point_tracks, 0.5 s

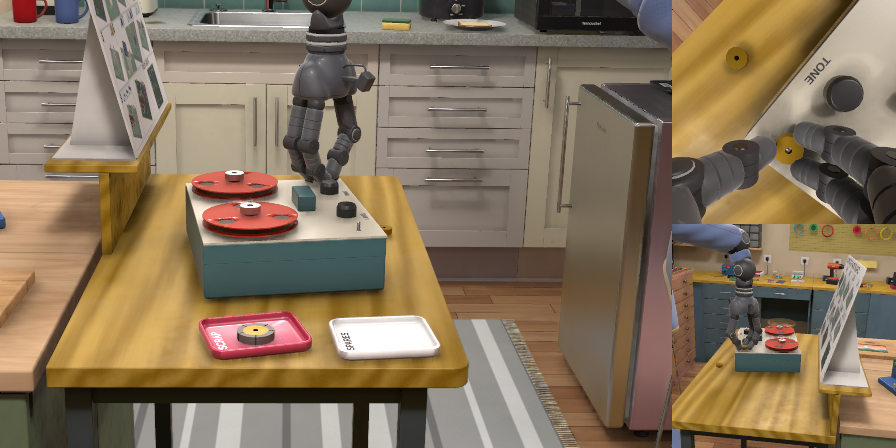R -17 -83 1690, -1 96 29, -67 20 -71, 11, tips 0 -17 176, 15 17 178, -15 16 178. Base. Camera 512, 2 -96 -29
0: (324.8, 88.8, 1.655)
1: (330.8, 165.9, 1.701)
2: (316.7, 169.4, 1.679)
3: (0.000, -0.017, 0.176)
4: (0.015, 0.017, 0.178)
5: (-0.015, 0.016, 0.178)
base: (0.000, 0.000, 0.000)

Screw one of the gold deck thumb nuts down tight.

0: (325.4, 89.0, 1.653)
1: (330.8, 168.3, 1.687)
2: (317.6, 167.7, 1.689)
3: (0.000, -0.010, 0.173)
4: (0.015, 0.011, 0.176)
5: (-0.015, 0.010, 0.176)
